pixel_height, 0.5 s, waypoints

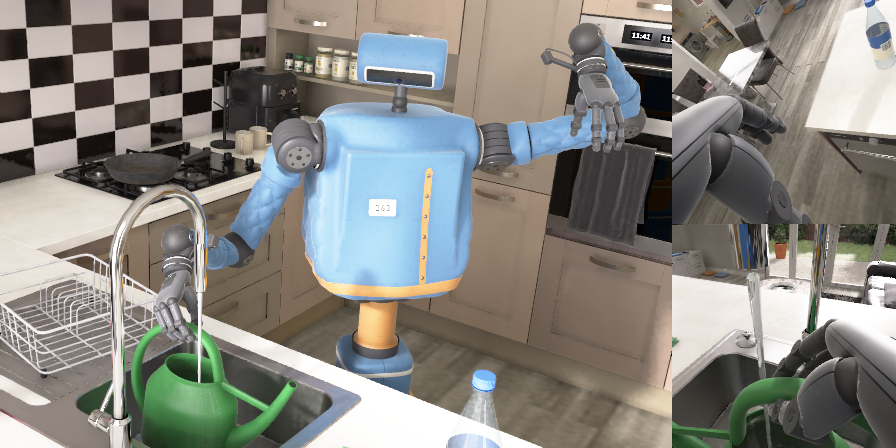R -240 782 1476, 51 80 -33, -46 -7 -88, 7, tips 16 36 122, 25 67 125, 6 52 124, -13 52 120. L 563 370 1680, 0 100 0, -22 0 97, 96, tips 17 13 122, 29 -106 123, 6 -107 125, -18 -107 121. Camera 935, 2 34 94, 100 -7 0

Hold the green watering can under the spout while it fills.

R193330156500500500493t509535482i498472488m500494497r500500500 L587137565500500500500
